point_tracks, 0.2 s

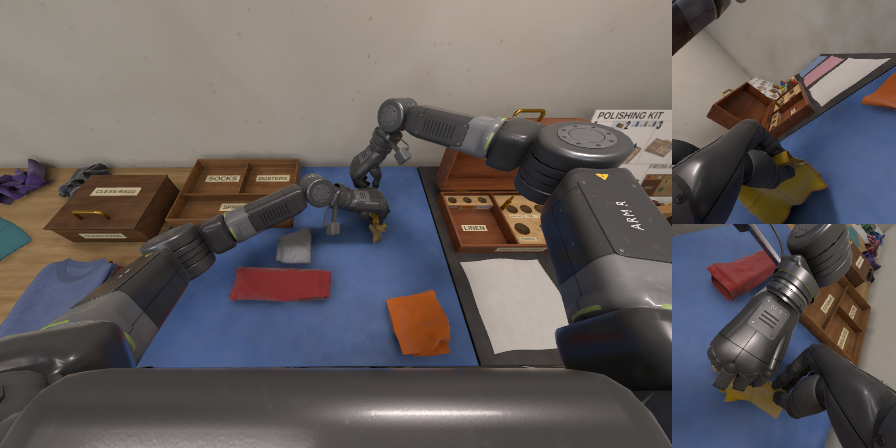R 100 -102 665, 30 52 80, -95 26 19, 0, tips 14 35 124, 24 47 125, 5 49 126, -13 47 122, -28 49 109. L 122 -8 649, 36 47 81, -92 30 24, 1, tips 14 -36 126, 19 -52 126, 4 -52 126, -13 -49 122, -28 -50 109. Base. Head 0 54. Camera 623, 0 -57 -82
0: (360.0, 158.5, 0.569)
1: (371.8, 187.8, 0.663)
2: (365.3, 189.7, 0.667)
3: (0.014, 0.035, 0.124)
4: (0.024, 0.047, 0.125)
5: (0.005, 0.049, 0.126)
6: (-0.013, 0.047, 0.122)
7: (-0.028, 0.049, 0.109)
10: (366.9, 197.2, 0.552)
11: (373.7, 221.5, 0.652)
12: (380.6, 219.3, 0.647)
13: (0.014, -0.036, 0.126)
14: (0.019, -0.052, 0.126)
15: (0.004, -0.052, 0.126)
16: (-0.013, -0.049, 0.122)
17: (-0.028, -0.050, 0.109)
base: (0.000, 0.000, 0.000)
head: (0.000, 0.951)

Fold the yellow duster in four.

0: (357.5, 159.6, 0.573)
1: (370.3, 188.5, 0.666)
2: (363.8, 190.5, 0.670)
3: (0.017, 0.056, 0.116)
4: (0.020, 0.036, 0.120)
5: (0.005, 0.043, 0.123)
7: (-0.028, 0.050, 0.109)
10: (364.4, 198.6, 0.555)
11: (372.4, 222.4, 0.654)
12: (379.0, 220.2, 0.649)
13: (0.017, -0.063, 0.116)
14: (0.019, -0.037, 0.120)
15: (0.005, -0.046, 0.123)
16: (-0.012, -0.047, 0.121)
17: (-0.028, -0.050, 0.110)
